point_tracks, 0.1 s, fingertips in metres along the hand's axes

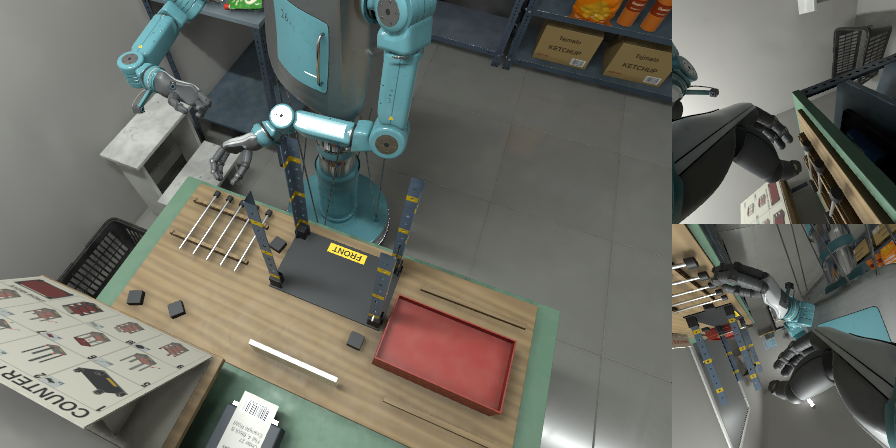R -343 -270 963, 41 61 -68, 88 -7 47, 16, tips 16 31 124, 24 62 125, 7 62 125. L -295 -124 1095, -34 94 -3, 93 32 -18, 28, tips 15 -25 124, 24 -68 125, 6 -69 125. Base. Camera 1785, -1 -51 -86
0: (182.5, 89.5, 1.044)
1: (182.5, 108.6, 0.954)
2: (198.5, 109.5, 0.971)
3 thumb: (0.016, 0.031, 0.124)
4 index: (0.024, 0.062, 0.125)
5 middle: (0.007, 0.062, 0.125)
10: (240.9, 135.4, 1.100)
11: (233.5, 179.6, 1.091)
12: (217.8, 174.2, 1.100)
13 thumb: (0.015, -0.025, 0.124)
14 index: (0.024, -0.068, 0.125)
15 middle: (0.006, -0.069, 0.125)
base: (0.000, 0.000, 0.000)

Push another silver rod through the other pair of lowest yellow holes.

0: (182.5, 89.5, 1.044)
1: (182.5, 108.7, 0.954)
2: (198.6, 109.5, 0.972)
4 index: (0.024, 0.061, 0.125)
10: (236.3, 136.0, 1.108)
11: (228.9, 180.0, 1.103)
12: (213.6, 174.5, 1.112)
14 index: (0.024, -0.069, 0.125)
